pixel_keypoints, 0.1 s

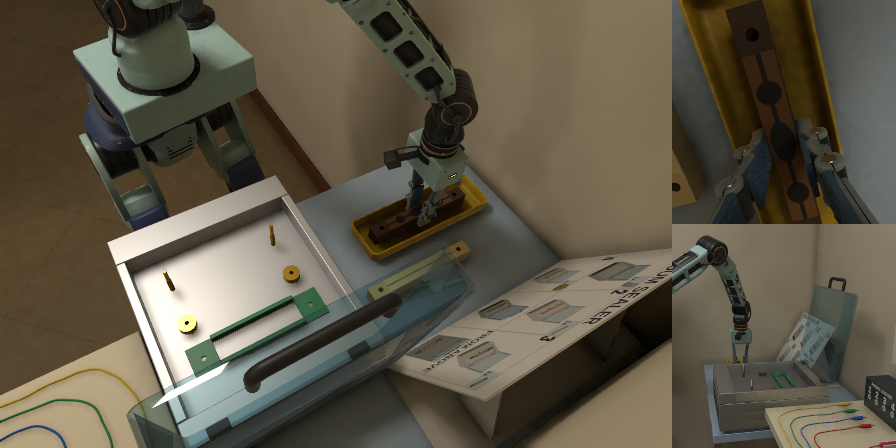R 163 -27 972, -4 58 82, -50 -72 48, 25. Base. Camera 805, 4 -58 -81

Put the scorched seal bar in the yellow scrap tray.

R594419502590495498573463505 B500500500
